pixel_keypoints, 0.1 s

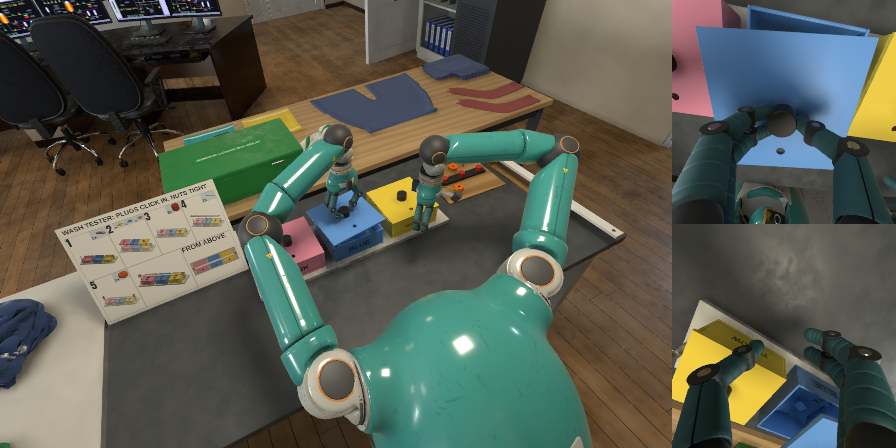R 255 -10 972, 9 70 71, -46 66 -60, 44, tips 0 -31 145, 12 30 147, -12 30 146. L 26 -41 992, 9 70 71, 86 -41 31, 22, tips 0 20 145, 12 -20 147, -12 -19 146. Base. Camera 850, -9 -70 -71

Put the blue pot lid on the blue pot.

R592445500591482503584505497t500500500i500501500m500501500 L506426529513470524505475530t500479490i500519493m500516494
